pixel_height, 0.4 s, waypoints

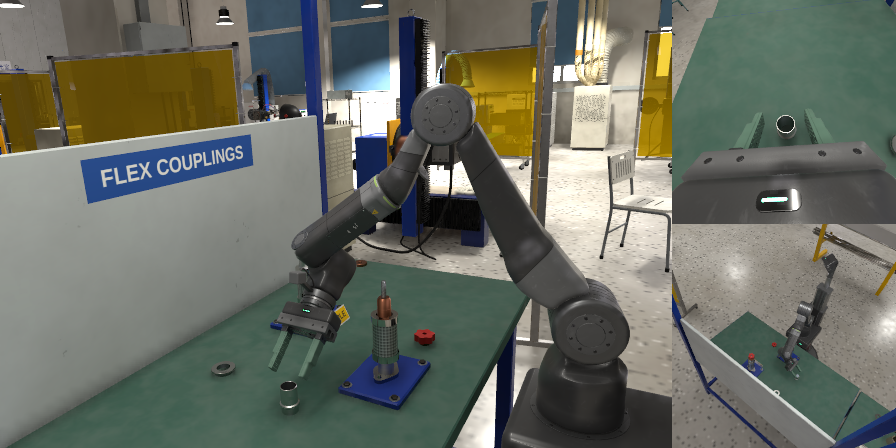R -110 494 842, -39 64 -66, -86 0 51, 58. Base. Camera 580, -1 26 97, 100 5 0

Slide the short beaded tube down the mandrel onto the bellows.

R288392038 B500500500
